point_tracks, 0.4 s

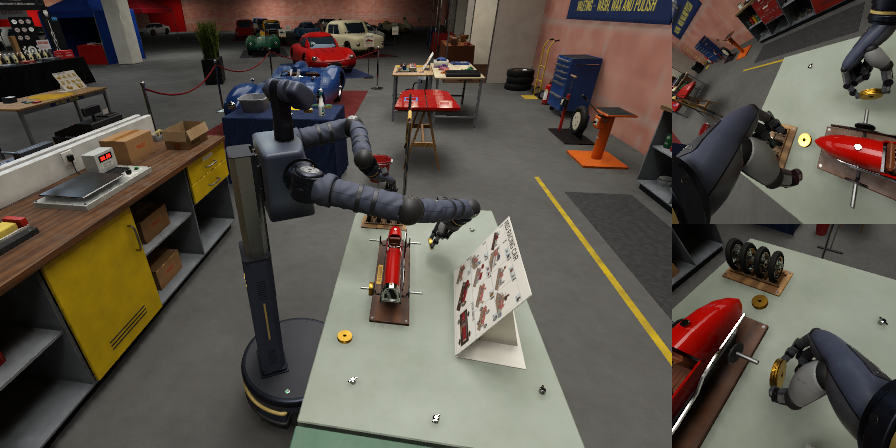R 384 72 1495, -48 84 27, 9 -26 96, 26, tips 14 18 124, 15 73 125, 6 44 65, -10 42 57, -22 41 52. L 206 -100 1528, 4 87 49, -83 31 -47, 42, tips 15 -7 124, 15 -86 126, 6 -43 74, -10 -40 66, -21 -39 59. Base. Camera 892, -3 -87 -49
0: (447.8, 215.8, 1.462)
1: (432.0, 242.8, 1.473)
2: (430.2, 239.3, 1.517)
3: (0.014, 0.018, 0.124)
4: (0.015, 0.073, 0.125)
5: (0.006, 0.044, 0.065)
6: (-0.010, 0.042, 0.057)
7: (-0.022, 0.041, 0.052)
10: (386.0, 171.1, 1.469)
11: (379.4, 200.8, 1.514)
12: (391.1, 196.5, 1.543)
13: (0.015, -0.007, 0.124)
14: (0.015, -0.086, 0.126)
15: (0.006, -0.043, 0.074)
16: (-0.010, -0.040, 0.066)
17: (-0.021, -0.039, 0.059)
base: (0.000, 0.000, 0.000)

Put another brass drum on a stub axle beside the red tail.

0: (449.1, 221.5, 1.465)
1: (426.5, 242.9, 1.486)
2: (426.0, 240.5, 1.516)
3: (0.016, 0.027, 0.123)
4: (0.016, 0.063, 0.124)
10: (386.0, 171.1, 1.469)
11: (379.4, 200.8, 1.514)
12: (391.0, 196.5, 1.543)
15: (0.006, -0.044, 0.073)
